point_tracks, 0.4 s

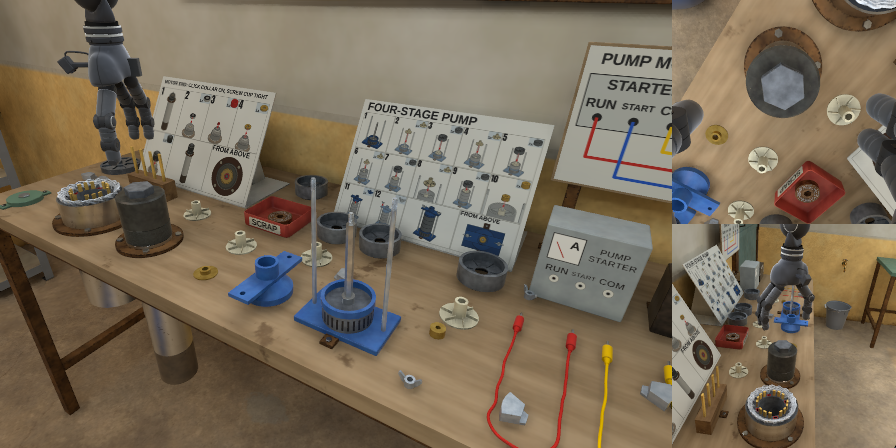R -408 -163 831, -2 88 48, -6 -48 88, 125, tips 0 -75 177, 15 73 178, -15 73 178. Camera 486, 2 -88 -48
0: (112.7, 75.8, 0.774)
1: (112.3, 152.1, 0.768)
2: (139.7, 129.2, 0.895)
3: (0.000, -0.075, 0.177)
4: (0.015, 0.073, 0.178)
5: (-0.015, 0.073, 0.178)

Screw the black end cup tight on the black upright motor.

0: (111.9, 76.3, 0.772)
1: (111.4, 152.8, 0.766)
2: (139.1, 129.6, 0.894)
3: (0.000, -0.075, 0.176)
4: (0.015, 0.074, 0.178)
